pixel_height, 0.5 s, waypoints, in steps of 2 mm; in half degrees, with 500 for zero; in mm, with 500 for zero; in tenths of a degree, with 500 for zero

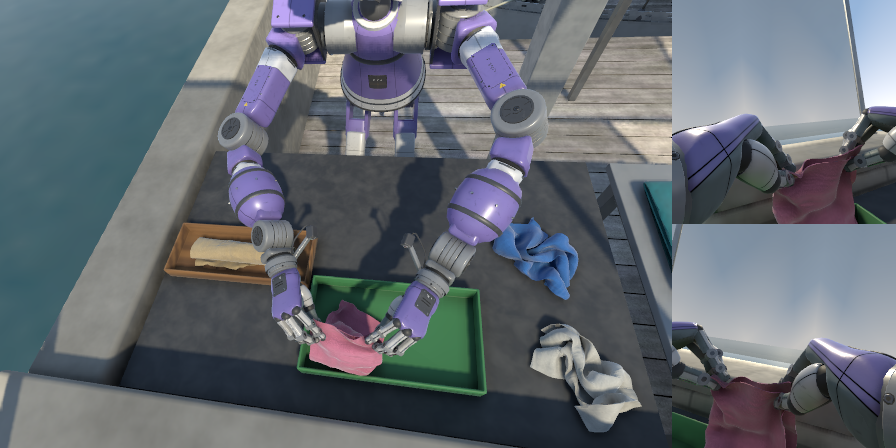R -107 687 178, 49 65 -58, -12 -61 -78, 0, tips 14 40 125, 20 51 126, 4 50 125, -12 47 122. L 0 685 163, -69 62 -37, 13 61 78, 0, tips 14 -39 125, 23 -50 126, 5 -50 126, -13 -47 121. Base. Camera 1647, -9 85 52, 99 11 0

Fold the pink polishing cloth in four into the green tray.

R318345468496502501500t504529487i499482492m500492496r500501500 L373352470495498500500t505471487i496518492m501508495r500499500
